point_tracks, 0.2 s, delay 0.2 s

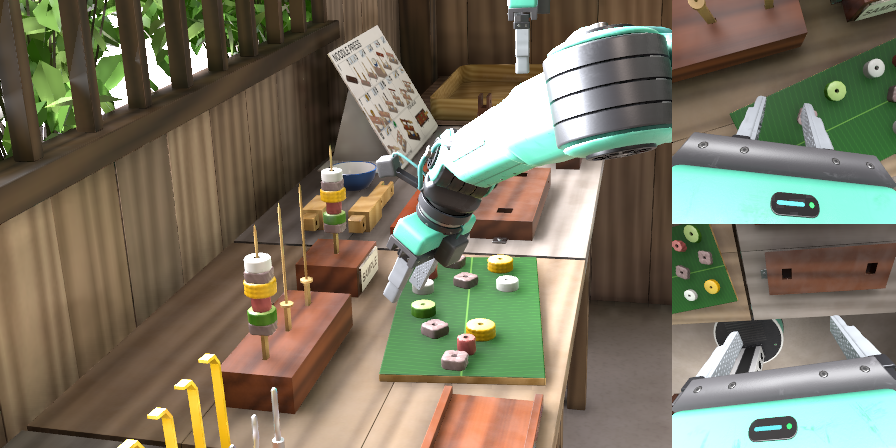R 315 -278 1685, 6 94 32, 17 -33 93, 110. L 93 81 1322, -30 74 60, 68 -28 68, 44. Camera 608, -6 -94 -32
0: (521.4, -13.8, 1.647)
1: (521.5, 65.6, 1.625)
2: (521.3, 52.2, 1.746)
10: (438.2, 216.8, 1.250)
11: (420.4, 276.5, 1.344)
12: (389.8, 291.9, 1.300)

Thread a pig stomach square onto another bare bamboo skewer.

0: (521.3, -13.9, 1.647)
1: (521.3, 65.5, 1.625)
2: (521.2, 52.1, 1.746)
10: (461.3, 235.6, 1.283)
11: (447.9, 290.3, 1.380)
12: (414.1, 304.2, 1.343)
